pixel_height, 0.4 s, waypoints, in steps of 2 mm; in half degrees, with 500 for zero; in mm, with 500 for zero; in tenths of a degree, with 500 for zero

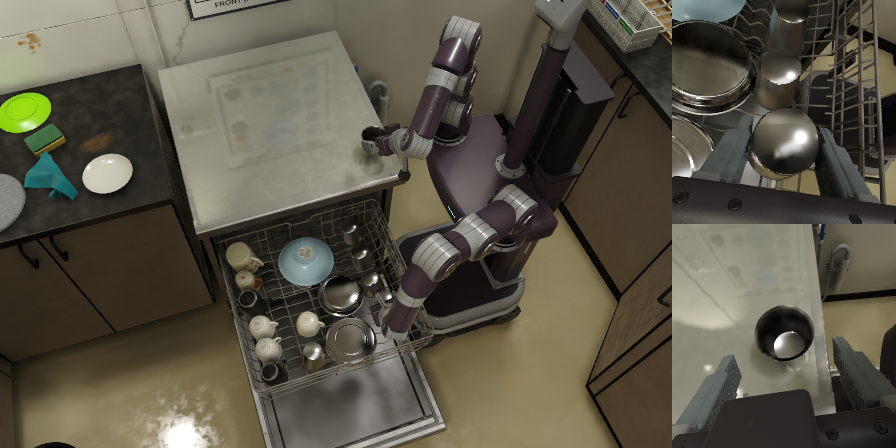R 125 1285 1068, -30 70 65, 91 0 41, 94. L 137 1618 736, -6 74 67, 93 -21 31, 60. Base. Camera 2241, 0 85 53, 100 0 0

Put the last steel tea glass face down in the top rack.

R382138478500500500500 L383301308499501500490 B500500500
